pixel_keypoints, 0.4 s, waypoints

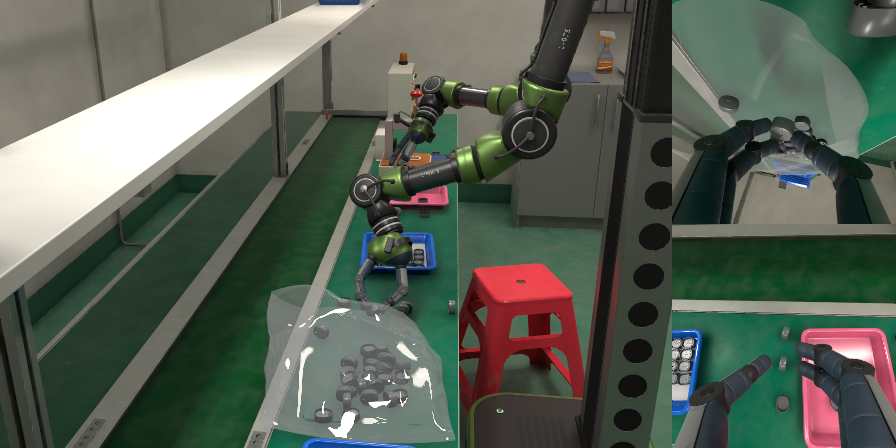R 173 -168 2099, -51 80 32, 2 -36 93, 26, tips 0 -22 145, 12 21 147, -12 21 147. L 79 161 1480, -27 93 -24, 96 23 -19, 15, tips 0 16 144, 12 -21 147, -12 -12 145. Base. Camera 749, -2 -93 -36

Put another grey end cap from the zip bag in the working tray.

R582358500560415498559406502t500500500i500500500m500500500 L555521514544606527535602522t500495499i500509498m500500500 B500500500
